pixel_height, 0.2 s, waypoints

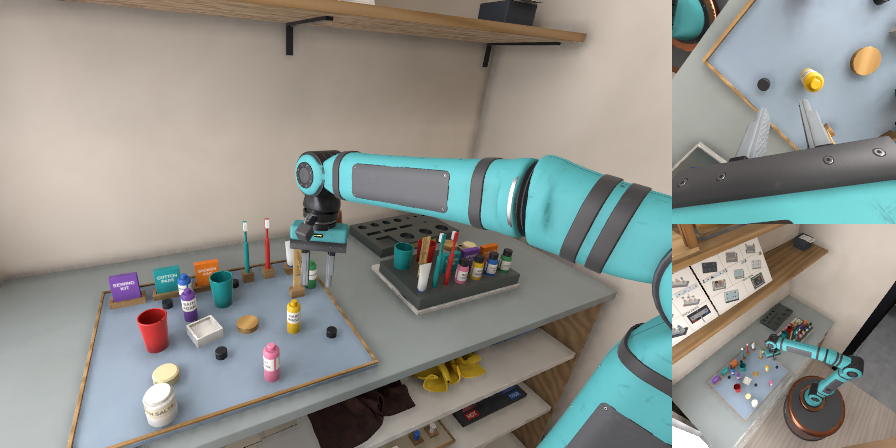R -17 418 624, -1 99 -11, -100 0 8, 36. Camera 557, 2 42 91, 100 -5 0

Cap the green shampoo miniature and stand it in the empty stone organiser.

R332308080497529500500
